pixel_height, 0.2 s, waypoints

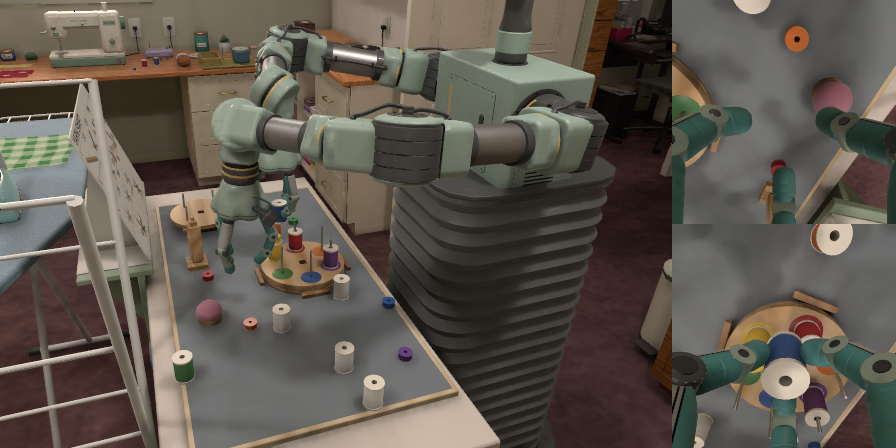R -107 505 999, 0 100 0, 98 0 19, 26, tips 0 -20 146, 18 11 146, -18 11 146. L -161 515 820, -7 100 -2, -31 -5 -95, 51, tips 0 33 146, 29 -17 146, -29 -17 146. Base. Camera 638, 1 48 88, 100 -2 0

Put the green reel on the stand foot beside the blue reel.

R290212141499490500485t501507497i491494496m505497498 L218283112499496505501t500500500i500500500m500500500 B500500500
